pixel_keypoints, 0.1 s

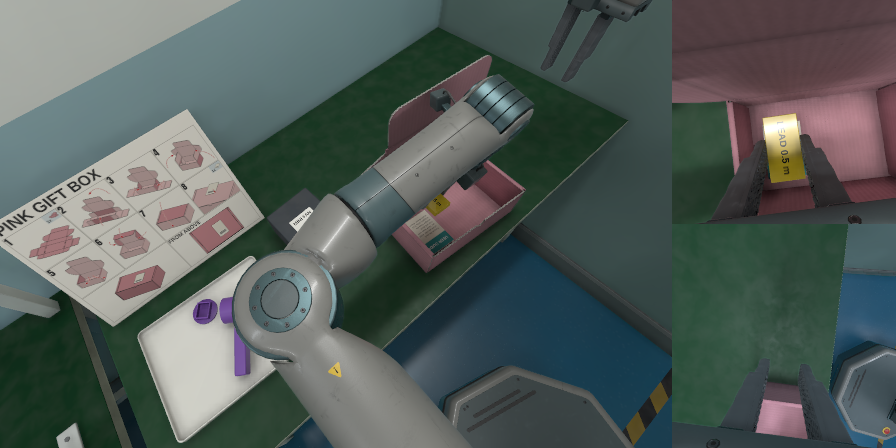R 428 -299 611, 11 48 87, 56 69 -46, 35. L 193 -58 647, -2 31 95, 81 -55 19, 39. Base. Camera 1441, -12 -48 -87

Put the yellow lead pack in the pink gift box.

R758164501 L638381541622418533603437537 B500500500
